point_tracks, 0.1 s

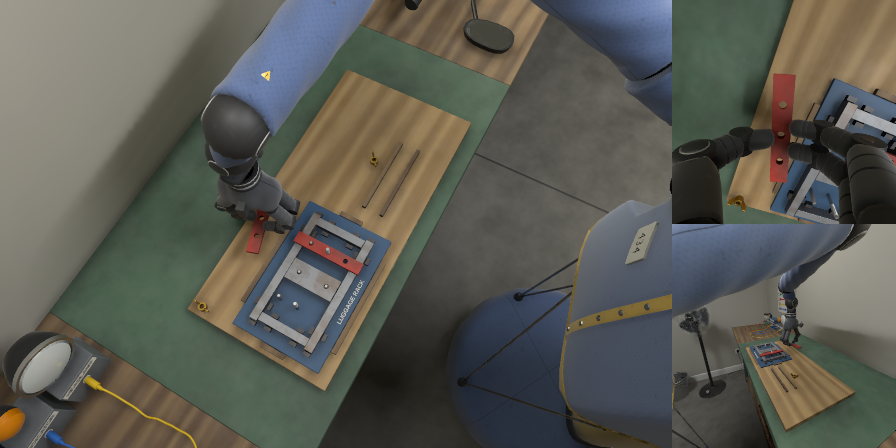R -142 -10 1005, 5 38 92, 98 17 -12, 16, tips 0 -23 160, 15 15 161, -15 15 161. Base. Camera 992, -5 -37 -93
0: (249.9, 191.1, 0.895)
1: (253.4, 216.4, 1.008)
2: (271.1, 219.5, 1.003)
3: (0.000, -0.023, 0.160)
4: (0.015, 0.015, 0.161)
5: (-0.015, 0.015, 0.161)
base: (0.000, 0.000, 0.000)

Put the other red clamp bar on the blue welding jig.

0: (256.9, 209.0, 0.862)
1: (263.1, 236.2, 0.972)
2: (274.2, 234.7, 0.972)
3: (0.000, -0.007, 0.151)
4: (0.015, 0.003, 0.154)
5: (-0.015, 0.003, 0.154)
